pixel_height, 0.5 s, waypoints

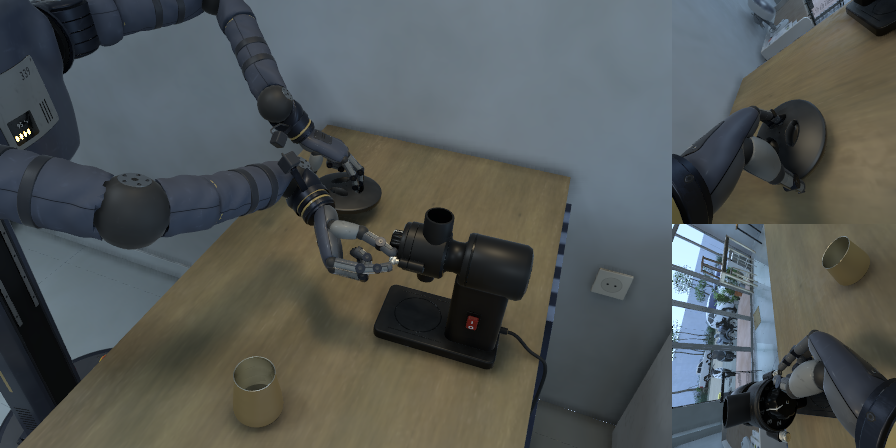R 82 550 620, 94 0 -35, -30 53 -80, 1, tips 15 34 125, 16 58 126, 6 43 74, -10 41 66, -22 39 59. L 3 669 988, 8 100 -1, -99 8 7, 88, tips 14 8 124, 24 -94 125, 6 -96 126, -10 -42 56, -22 -42 51. Base. Camera 717, 1 61 79, 100 -1 0

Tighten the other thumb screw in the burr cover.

R384259166584501468499t502513496i502488495m500500495r500500495l501501496 L332187048500500500485t502480503i501513501m499508500r500500500l501500500 B500500500
